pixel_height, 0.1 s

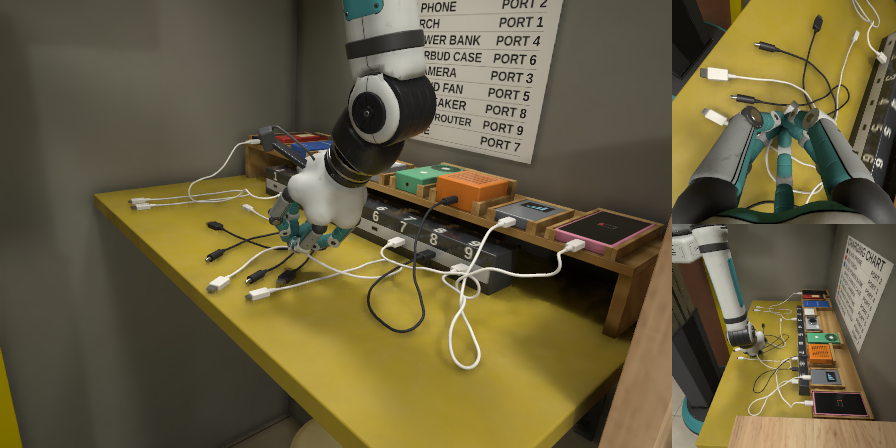R -42 237 608, -40 77 50, 89 20 41, 7, tips 0 -12 146, 8 -3 144, 6 9 146, -6 10 146, -10 -4 145. Base. Camera 300, 2 34 94, 100 -5 0

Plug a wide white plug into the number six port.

R298231064501518500493t500506497i495501497m496494496r504493496l507503496 B500500500
